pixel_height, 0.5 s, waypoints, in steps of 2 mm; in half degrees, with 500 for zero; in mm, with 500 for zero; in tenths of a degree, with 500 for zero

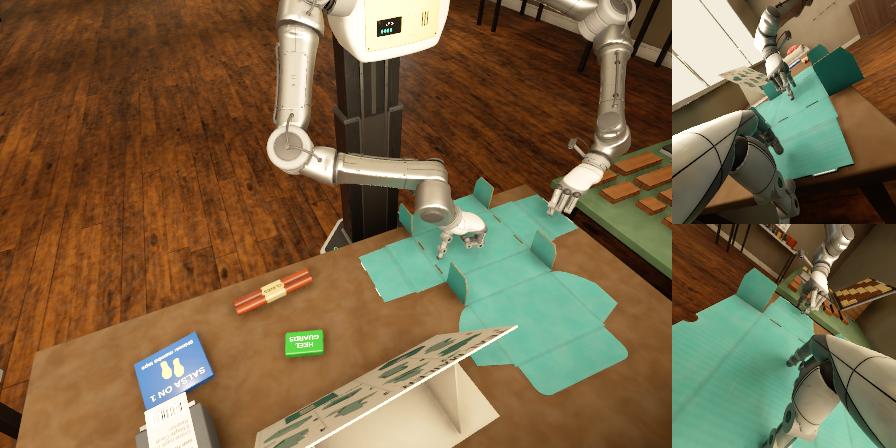R 270 782 688, 1 100 0, 96 -1 28, 75, tips 8 -13 132, 16 111 135, 7 47 81, -11 43 72. L 557 785 801, -19 97 -17, 74 25 62, 24, tips 15 -22 122, 17 -78 123, 6 -47 80, -11 -44 72. Base. Camera 1595, -5 70 71, 100 8 0

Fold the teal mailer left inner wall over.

R458249400501500499485t501507501i500488502m500500499r500500499 L552213404501500500499t501499501i500500501m500500500r500500500 B499500500
